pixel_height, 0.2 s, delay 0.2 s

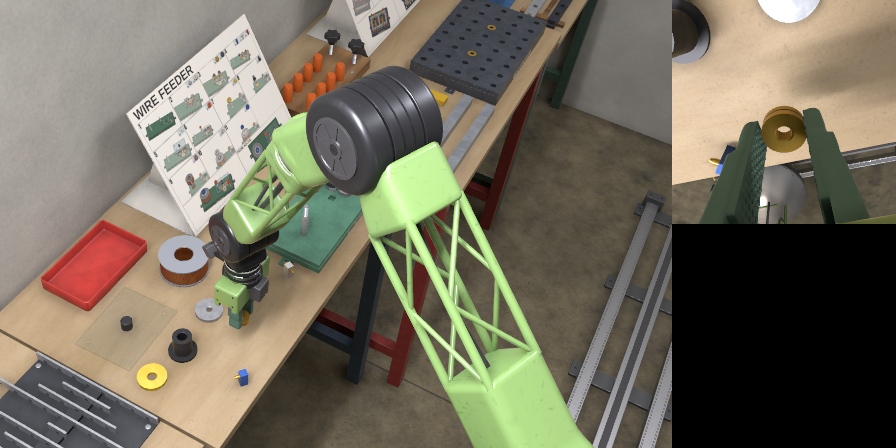R -56 1284 967, -1 100 0, 46 0 89, 29. Base. Camera 1352, 7 72 69, 100 -9 0

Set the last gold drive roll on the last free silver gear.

R268274092500498500490 B500500500
